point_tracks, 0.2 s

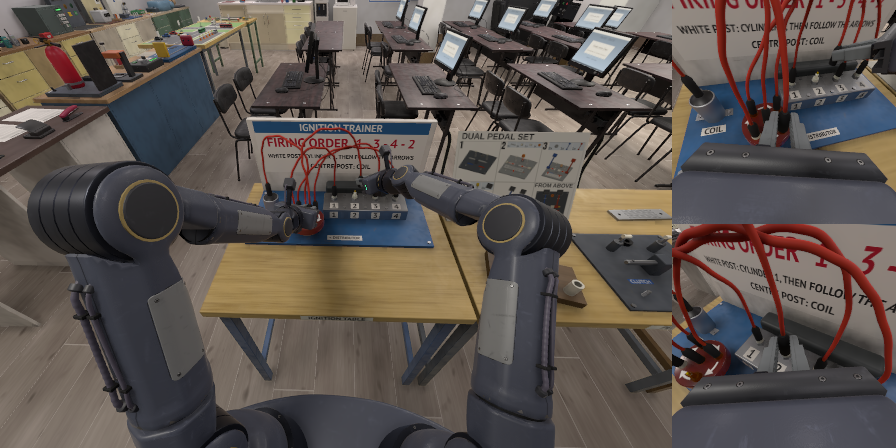R 88 -146 853, -45 -17 88, 85 -39 36, 16. L -81 -45 765, 26 -23 94, 95 24 -20, 16. Base. Head 5 45. Camera 1469, 0 -71 -71
0: (383.3, 180.2, 0.748)
1: (356.8, 181.1, 0.847)
2: (365.6, 177.5, 0.860)
10: (291.2, 216.0, 0.652)
11: (313.6, 209.3, 0.761)
12: (302.4, 206.6, 0.769)
base: (0.000, 0.000, 0.000)
head: (0.084, 0.784)

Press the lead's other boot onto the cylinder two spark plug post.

0: (377.6, 179.6, 0.771)
1: (354.4, 178.3, 0.872)
2: (359.3, 176.6, 0.879)
10: (295.5, 214.6, 0.674)
11: (314.2, 205.9, 0.783)
12: (308.0, 204.7, 0.787)
